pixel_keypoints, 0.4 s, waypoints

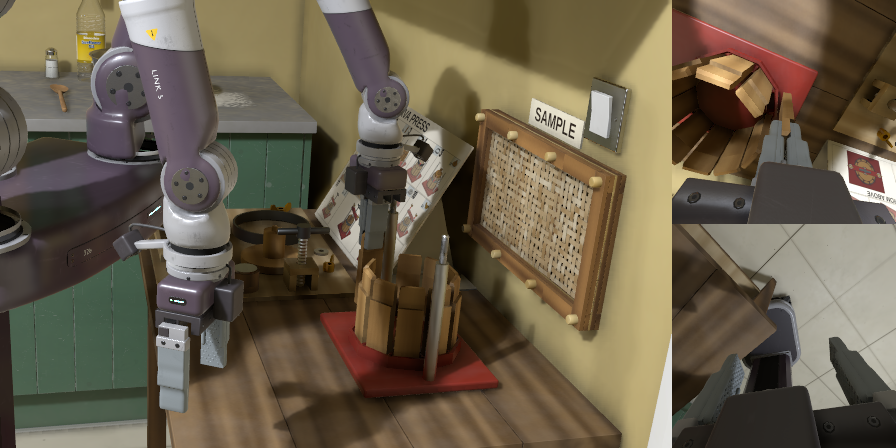R -152 163 971, -7 94 32, -26 30 -92, 94. L 54 23 1380, -8 94 34, -45 -33 83, 7. Base. Camera 624, 7 -94 -33

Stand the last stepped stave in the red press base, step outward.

R362571500 L556417489545527486552534490 B500500500
